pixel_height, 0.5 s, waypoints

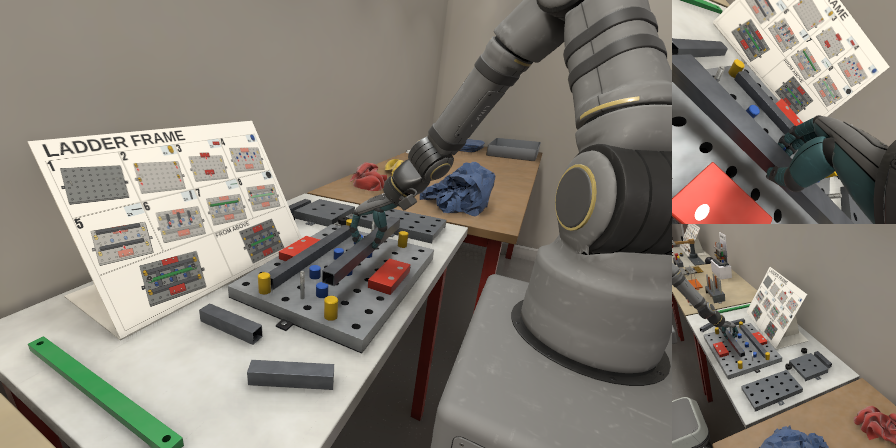R 75 314 687, 0 100 0, -87 0 49, 19, tips 12 23 104, 20 55 105, 4 55 105. Base. Camera 388, 1 37 93, 100 -3 0

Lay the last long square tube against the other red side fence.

R366252051501501499485t504526490i498486495m500486494 B500500500
